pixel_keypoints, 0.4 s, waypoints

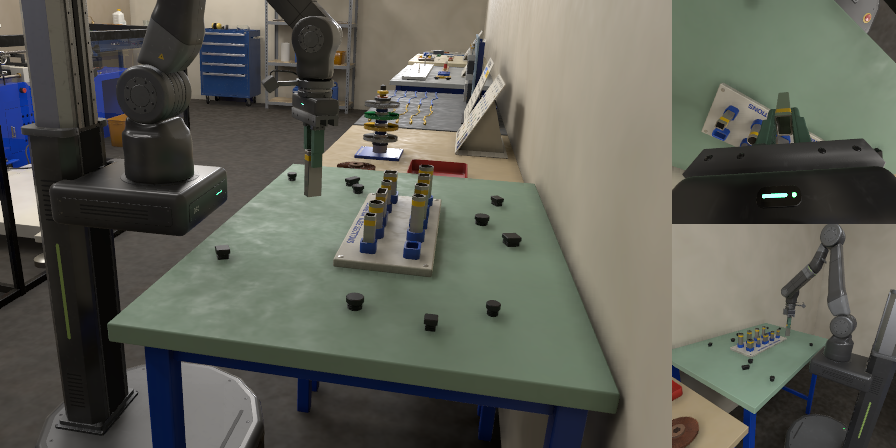R -44 -124 1167, -3 94 33, -45 -31 84, 20. Base. Camera 431, 3 -94 -33

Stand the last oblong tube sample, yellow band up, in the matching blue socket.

R544305428545407439535404421 B500500500
